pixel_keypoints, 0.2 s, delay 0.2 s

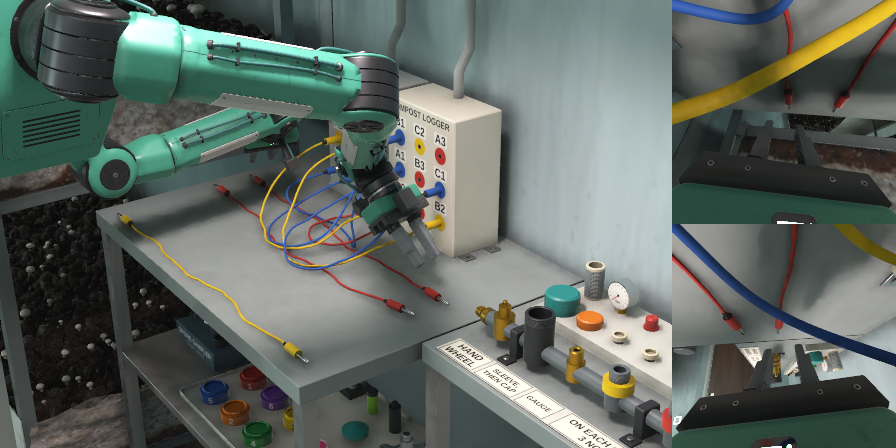R 153 54 1929, 53 83 -16, 69 -31 65, 32. L -159 -147 2386, -23 37 90, -94 17 -30, 31. Base. Camera 1800, -3 -91 -42

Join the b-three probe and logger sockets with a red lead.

R557499505584594506603578505 L432389514413427514434421514 B500500500
